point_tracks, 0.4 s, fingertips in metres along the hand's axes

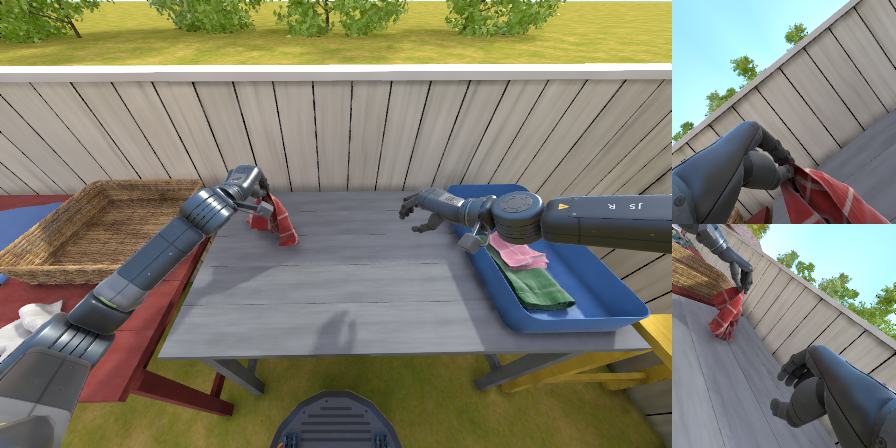R 190 -7 570, -27 40 87, -58 -79 18, 27, tips 15 26 124, 21 68 125, 4 67 125, -12 68 121, -28 70 110. L -203 -97 630, 8 14 99, -10 99 -13, 0, tips 14 -39 125, 22 -51 126, 8 -49 126, -12 -47 122, -28 -49 109. Base. Head 0 43. Camera 1383, 0 -70 -71
0: (442.1, 196.3, 0.465)
1: (415.5, 227.5, 0.565)
2: (403.7, 213.1, 0.574)
3 thumb: (0.015, 0.026, 0.124)
4 index: (0.021, 0.068, 0.125)
5 middle: (0.004, 0.067, 0.125)
6 ring: (-0.012, 0.068, 0.121)
7 little: (-0.028, 0.070, 0.110)
10: (242.0, 173.5, 0.512)
11: (262.3, 192.1, 0.629)
12: (263.4, 185.2, 0.632)
13 thumb: (0.014, -0.039, 0.125)
14 index: (0.022, -0.051, 0.126)
15 middle: (0.008, -0.049, 0.126)
16 ring: (-0.012, -0.047, 0.122)
17 little: (-0.028, -0.049, 0.109)
base: (0.000, 0.000, 0.000)
head: (0.000, 0.750)

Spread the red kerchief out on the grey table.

6 ring: (-0.012, 0.067, 0.121)
7 little: (-0.028, 0.069, 0.109)
10: (242.1, 165.5, 0.470)
11: (264.9, 188.4, 0.586)
12: (266.5, 181.0, 0.589)
13 thumb: (0.020, -0.076, 0.106)
14 index: (0.019, -0.029, 0.115)
15 middle: (0.005, -0.038, 0.120)
